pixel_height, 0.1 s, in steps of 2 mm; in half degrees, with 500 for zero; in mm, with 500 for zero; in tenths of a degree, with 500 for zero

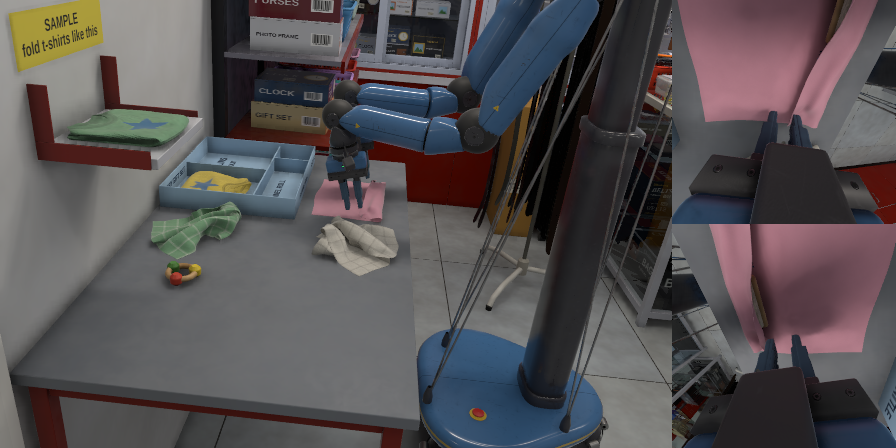R 109 582 1541, 24 97 -2, -97 24 8, 23. L 83 587 1348, 24 97 -2, 97 -24 -9, 20. Base. Camera 1443, 3 43 90, 100 -7 0

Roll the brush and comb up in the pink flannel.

R355172431500500505500 L347201429500500504500 B500500500
